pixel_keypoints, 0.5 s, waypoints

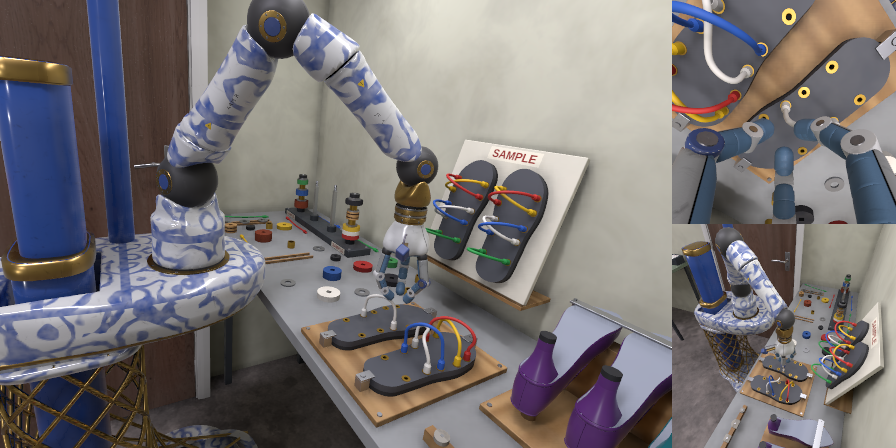R 126 137 743, -8 96 28, -70 -25 67, 21, tips 0 -19 147, 16 10 146, -16 9 146. Base. Camera 451, 9 -95 -29

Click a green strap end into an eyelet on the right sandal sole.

R573472510571560517559553507t500507500i496497500m504498500 B500500500
